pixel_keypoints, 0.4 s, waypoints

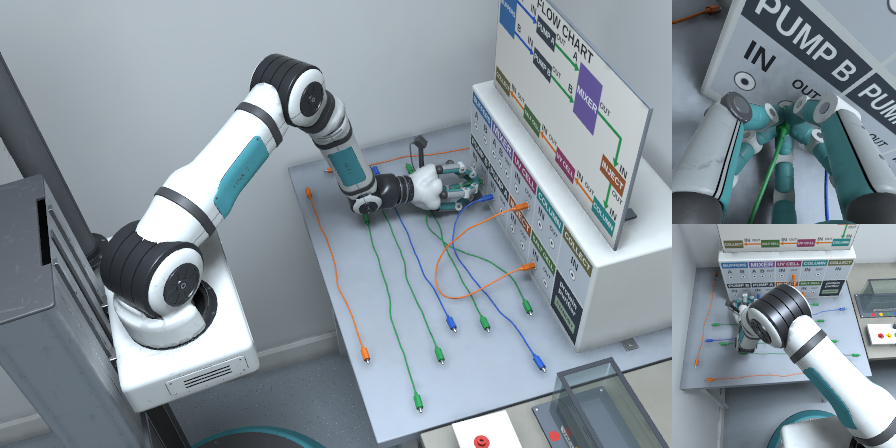R 298 -90 1601, 96 -10 27, 22 87 -44, 7, tips 0 -12 143, 11 -4 143, 6 9 142, -6 9 143, -11 -4 143. Camera 1170, -10 -69 -72

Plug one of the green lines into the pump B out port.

R587447502633425503640448499t500524481i471509475m479472465r519473472l532512470
